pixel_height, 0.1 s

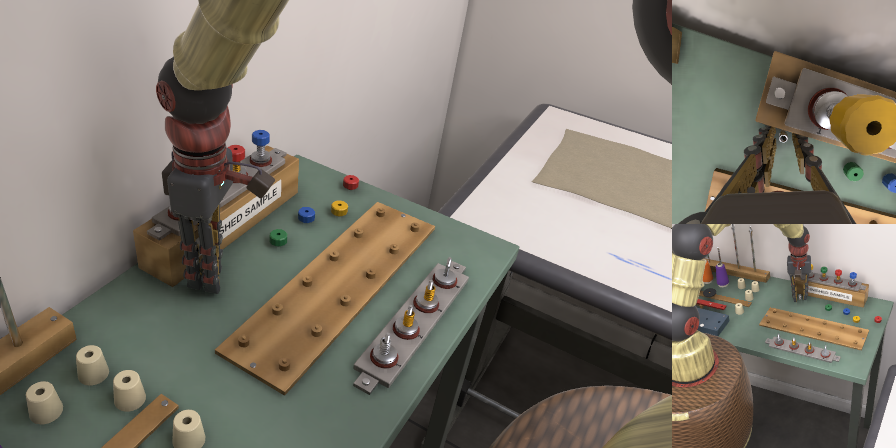R -136 600 666, 0 100 0, 23 0 97, 26. Camera 623, 4 60 80, 100 -7 0

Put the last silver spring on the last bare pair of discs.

R207268023500500500482
